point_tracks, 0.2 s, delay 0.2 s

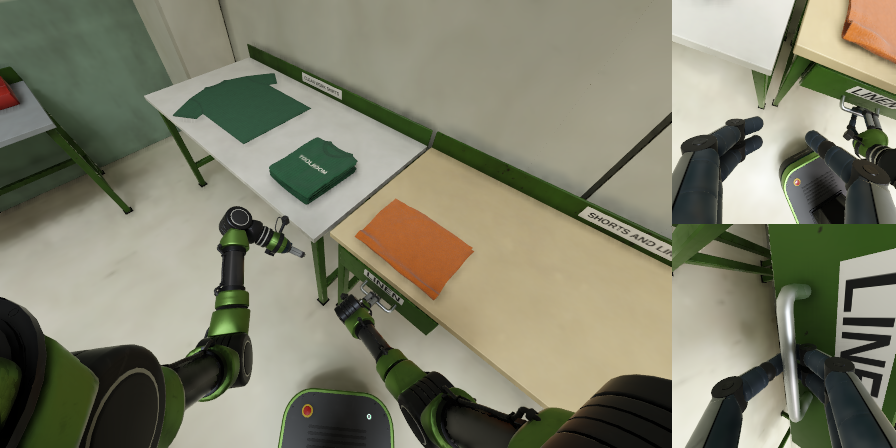R 145 291 1022, 58 -14 80, 39 -82 -42, 0, tips 0 -3 143, 12 7 147, -12 8 147. L -141 90 905, 35 31 89, 83 34 -44, 45, tips 0 32 145, 12 -31 147, -12 -31 147. Base. Head 4 53. Camera 1677, 0 -60 -80
0: (356.8, 311.7, 0.926)
1: (371.7, 300.8, 1.026)
2: (374.1, 297.2, 1.018)
3: (0.000, -0.003, 0.143)
4: (0.012, 0.007, 0.147)
5: (-0.012, 0.008, 0.147)
10: (273.9, 240.7, 0.798)
11: (300.9, 253.2, 0.890)
12: (286.1, 245.8, 0.919)
13: (0.000, 0.032, 0.145)
14: (0.012, -0.031, 0.147)
15: (-0.012, -0.031, 0.147)
base: (0.000, 0.000, 0.000)
head: (0.077, 0.921)

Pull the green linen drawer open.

0: (350.8, 318.2, 0.911)
1: (366.6, 306.5, 1.012)
2: (368.9, 302.8, 1.003)
3: (0.000, 0.017, 0.131)
4: (0.012, -0.015, 0.136)
5: (-0.012, -0.014, 0.137)
10: (273.4, 241.0, 0.797)
11: (300.5, 253.5, 0.889)
12: (285.7, 246.0, 0.918)
